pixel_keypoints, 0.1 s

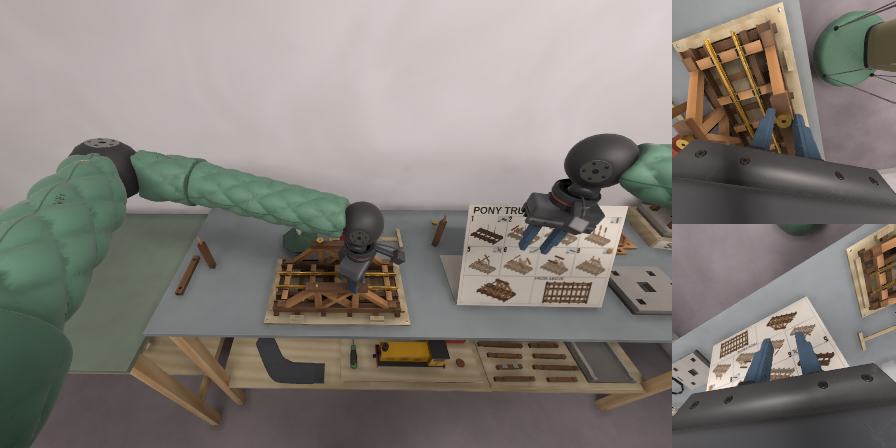R 436 48 579, 1 72 69, -96 -19 20, 32. L 53 150 669, 0 73 69, -49 60 -63, 26. Base. Head 1 43. Camera 1597, 0 -73 -69

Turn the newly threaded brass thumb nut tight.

R729467501 L522541501518591513521582489 E499500
